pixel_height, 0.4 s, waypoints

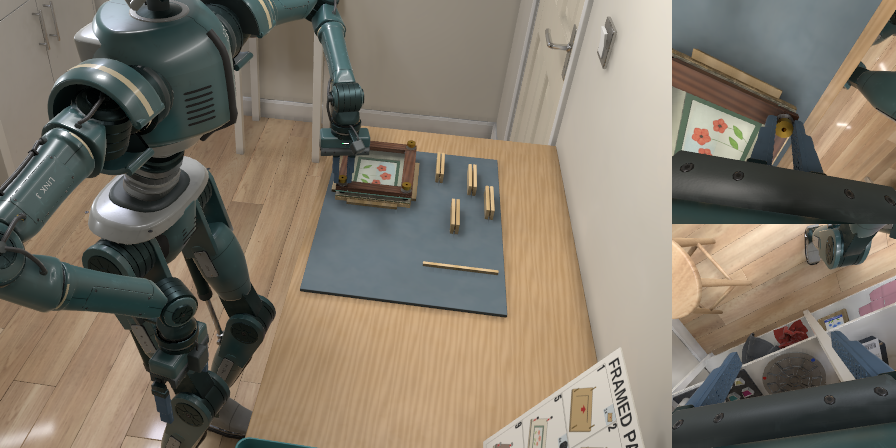R -225 987 791, 0 100 -1, 35 1 94, 110. L 50 936 1384, 0 100 0, -100 0 -9, 20. Base. Camera 1003, 2 61 79, 100 -4 0

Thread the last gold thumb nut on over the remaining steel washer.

R184388016 L342176066500595500480 B500500500
